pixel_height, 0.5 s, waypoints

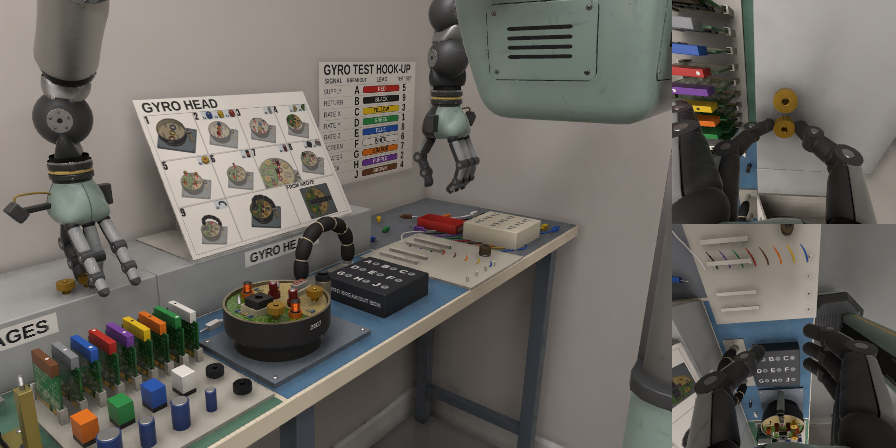R 211 224 1078, 1 100 0, 75 -1 -66, 44, tips 0 -32 145, 23 30 147, 0 30 147, -23 30 147. L -379 306 786, 0 100 1, -76 -1 65, 21, tips 0 21 145, 23 -100 131, 0 -18 147, -23 -102 129. Base. Camera 427, 0 28 96, 100 0 0

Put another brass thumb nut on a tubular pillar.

R442180203500500500499t500501500i500500500m500501500r500500500 L085267129500500500483t500493497i500509507m500514495r500509507 B500500500
